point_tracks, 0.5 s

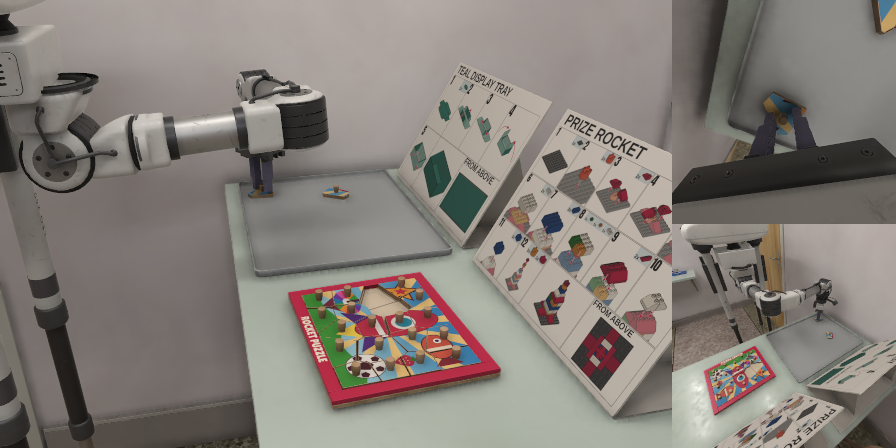R -166 -89 1439, 3 91 41, 77 24 -59, 24. Base. Camera 526, -2 -91 -41
0: (257.4, 132.4, 1.389)
1: (254.8, 181.8, 1.452)
2: (268.5, 185.8, 1.426)
base: (0.000, 0.000, 0.000)

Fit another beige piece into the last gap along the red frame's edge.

0: (257.4, 132.0, 1.389)
1: (258.4, 182.5, 1.444)
2: (264.6, 184.3, 1.433)
